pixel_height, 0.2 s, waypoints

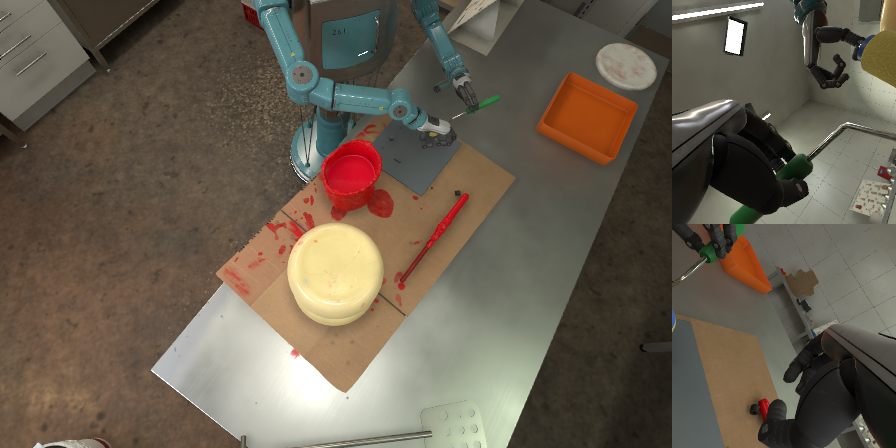R 363 1007 658, 26 93 -25, 96 -27 -4, 13, tips 17 27 106, 17 67 108, 6 43 74. L 506 1024 831, 42 26 -87, 32 85 41, 16, tips 16 -29 124, 22 -60 125, 4 -60 126. Base. Camera 1160, 3 93 36, 100 -4 0

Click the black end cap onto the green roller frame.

R437147153500500500501t500499501i500500500m500500500 L471107136500500500485t503478492i499513495m500507497 B500500500
